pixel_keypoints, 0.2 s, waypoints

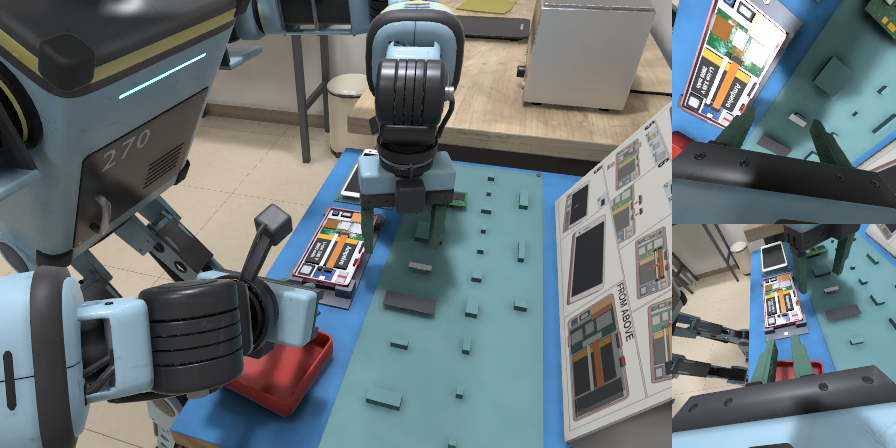R -47 75 556, 27 -1 96, 95 16 -27, 20. L 88 22 659, 4 79 61, 100 -6 2, 77. Base. Camera 468, -4 -79 -61

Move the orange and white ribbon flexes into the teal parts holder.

R411627500 L546406508580505529508538485
